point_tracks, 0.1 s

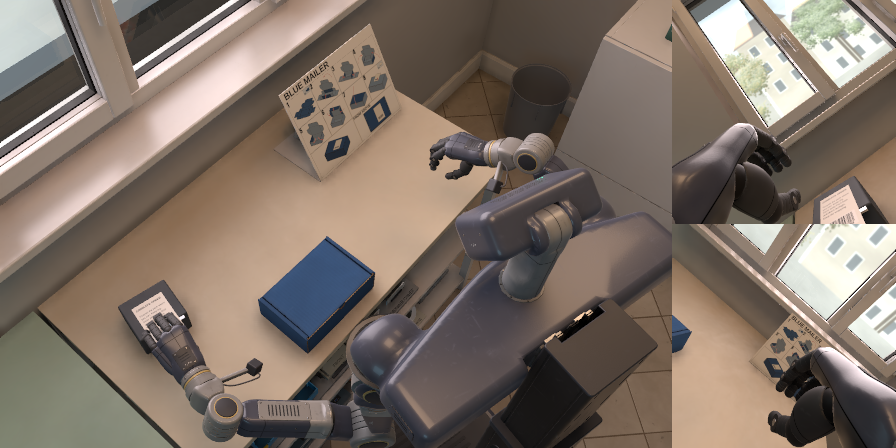R 249 -126 1582, -31 37 87, -80 -60 -3, 25, tips 15 27 124, 21 66 126, 4 67 125, -13 67 122, -28 70 110. L -336 214 1378, -48 -17 86, 37 85 38, 29, tips 15 -25 124, 20 -68 125, 4 -69 125, -12 -69 122, -28 -71 109. Base. Camera 1458, 1 -56 -83
0: (466.4, 144.5, 1.477)
1: (449.3, 174.6, 1.583)
2: (434.0, 163.2, 1.581)
3: (0.015, 0.027, 0.124)
4: (0.021, 0.066, 0.126)
5: (0.004, 0.067, 0.125)
6: (-0.013, 0.067, 0.122)
7: (-0.028, 0.070, 0.110)
10: (186.9, 347.8, 1.275)
11: (174.9, 337.8, 1.387)
12: (164.0, 318.9, 1.369)
13: (0.015, -0.025, 0.124)
14: (0.020, -0.068, 0.125)
15: (0.004, -0.069, 0.125)
16: (-0.012, -0.069, 0.122)
17: (-0.028, -0.071, 0.109)
base: (0.000, 0.000, 0.000)

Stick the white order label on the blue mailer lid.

0: (466.3, 144.5, 1.478)
1: (449.1, 174.6, 1.583)
2: (433.9, 163.2, 1.582)
3: (0.015, 0.028, 0.124)
4: (0.021, 0.067, 0.126)
7: (-0.028, 0.069, 0.109)
10: (192.5, 358.1, 1.306)
11: (178.2, 343.9, 1.416)
12: (168.0, 326.0, 1.395)
15: (0.004, -0.069, 0.124)
16: (-0.012, -0.070, 0.122)
17: (-0.028, -0.072, 0.109)
